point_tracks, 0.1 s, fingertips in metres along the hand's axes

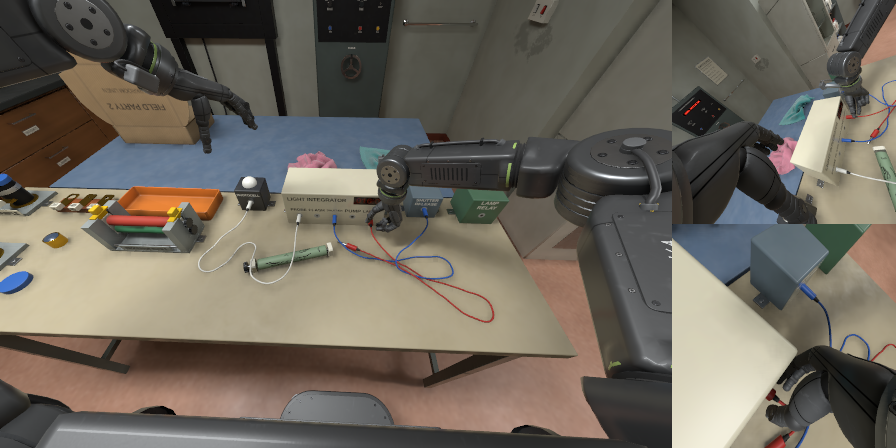R 107 -3 628, -57 50 65, 82 41 41, 26, tips 13 20 104, 20 59 105, 5 58 105, -8 34 56, -18 33 50. L -197 -166 419, 8 63 78, -65 62 -44, 81, tips 13 10 103, 18 -89 104, 3 -90 105, -11 -90 102, -24 -88 86. Base. Camera 522, 0 -66 -75
0: (406.7, 197.6, 0.550)
1: (367.0, 218.7, 0.618)
2: (379.2, 225.3, 0.637)
3 thumb: (0.013, 0.020, 0.104)
4 index: (0.020, 0.059, 0.105)
5 middle: (0.005, 0.058, 0.105)
6 ring: (-0.008, 0.034, 0.056)
7 little: (-0.018, 0.033, 0.050)
10: (193.1, 57.4, 0.326)
11: (205.5, 147.1, 0.397)
12: (251.4, 122.8, 0.441)
13 thumb: (0.013, 0.010, 0.103)
14 index: (0.018, -0.089, 0.104)
15 middle: (0.003, -0.090, 0.105)
16 ring: (-0.011, -0.090, 0.102)
17 little: (-0.024, -0.088, 0.086)
base: (0.000, 0.000, 0.000)

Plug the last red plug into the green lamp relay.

0: (410.2, 192.7, 0.534)
1: (370.0, 220.0, 0.590)
2: (382.1, 224.8, 0.614)
4 index: (0.020, 0.059, 0.106)
7 little: (-0.017, 0.033, 0.049)
10: (193.3, 57.3, 0.326)
11: (205.6, 147.1, 0.397)
12: (251.6, 122.8, 0.441)
